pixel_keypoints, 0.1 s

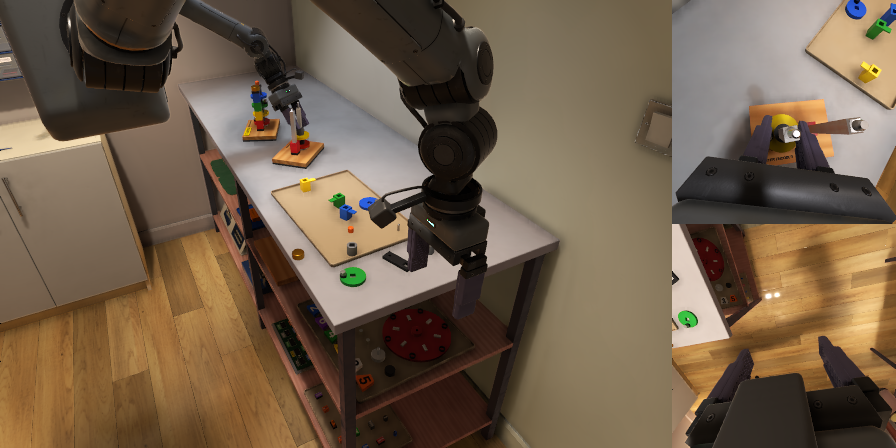R 141 80 630, 3 82 57, 43 50 -75, 94. L -116 -322 1504, 47 86 20, -58 48 -66, 34. Base. Camera 686, -3 -82 -57

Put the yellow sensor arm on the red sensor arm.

L444296496458351496469343497 B500500500
